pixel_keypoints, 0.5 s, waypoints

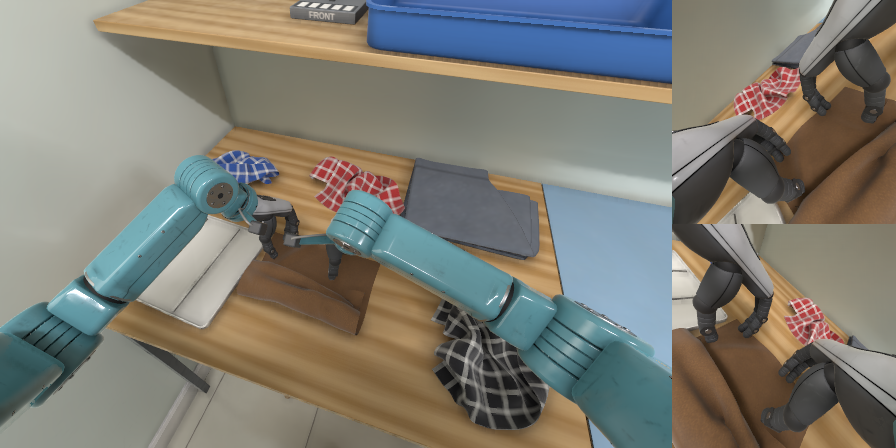R -3 72 595, -15 73 66, 10 -65 75, 51, tips 15 14 124, 21 80 125, 4 80 125. L -111 42 620, 5 78 62, -50 56 -67, 38, tips 15 -20 125, 21 -73 125, 4 -73 125. Base. Head 9 49. Camera 1324, 0 -66 -75

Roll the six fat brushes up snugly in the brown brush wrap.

R510494498494577513501531511t500500500i500500500m500500500 L431460505440542519454516509t500500500i500499500m500500500 B500500500
